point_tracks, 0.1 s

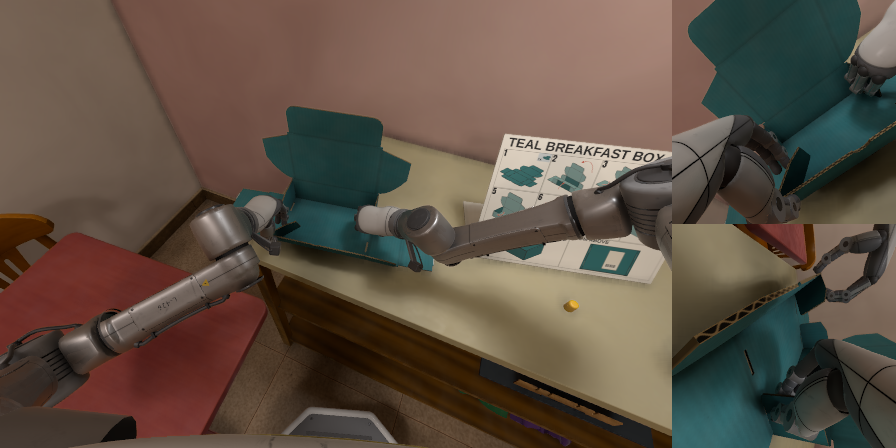R 96 -5 809, 12 -8 99, -98 -14 11, 0, tips 17 43 134, 24 56 135, 6 55 133, -11 54 131. L -142 17 731, 4 47 88, -24 86 -45, 34, tips 15 -29 133, 25 -77 135, 7 -80 135, -11 -78 131. Base. Head 4 52. Camera 663, 0 -61 -79
0: (370.7, 225.0, 0.691)
1: (374.6, 221.6, 0.808)
2: (367.1, 220.5, 0.810)
3: (0.017, 0.043, 0.134)
4: (0.024, 0.056, 0.135)
5: (0.006, 0.055, 0.133)
6: (-0.011, 0.054, 0.131)
10: (263.7, 203.8, 0.625)
11: (272.4, 239.8, 0.719)
12: (279.7, 220.4, 0.743)
13: (0.015, -0.029, 0.133)
14: (0.025, -0.077, 0.135)
15: (0.007, -0.080, 0.135)
16: (-0.011, -0.078, 0.131)
base: (0.000, 0.000, 0.000)
head: (0.070, 0.909)

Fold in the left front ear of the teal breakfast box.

0: (370.9, 228.4, 0.703)
1: (374.6, 225.3, 0.821)
2: (367.2, 224.3, 0.823)
3: (0.022, 0.082, 0.112)
4: (0.019, 0.033, 0.123)
5: (0.006, 0.047, 0.129)
6: (-0.011, 0.048, 0.129)
10: (268.5, 204.9, 0.627)
11: (278.7, 235.3, 0.727)
12: (281.8, 226.8, 0.738)
13: (0.016, -0.052, 0.126)
14: (0.024, -0.064, 0.132)
15: (0.007, -0.073, 0.133)
16: (-0.011, -0.077, 0.131)
base: (0.000, 0.000, -0.001)
